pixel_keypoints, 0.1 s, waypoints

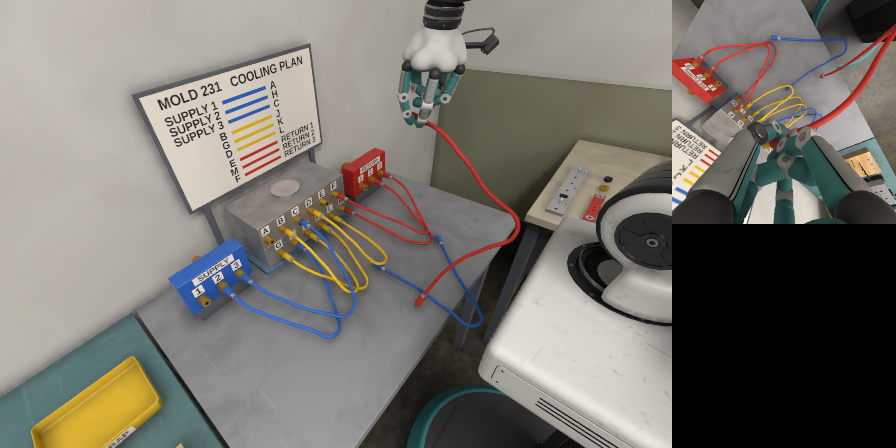R 168 -213 606, 0 71 70, -70 50 -51, 16, tips 0 -7 146, -15 4 119, 8 19 149, -12 18 151, 21 7 91. Base. Camera 678, -9 -77 -63

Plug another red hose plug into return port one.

R600274599589360579584366593t500518487i498501497m493482490r512482489l500499503 B500500500
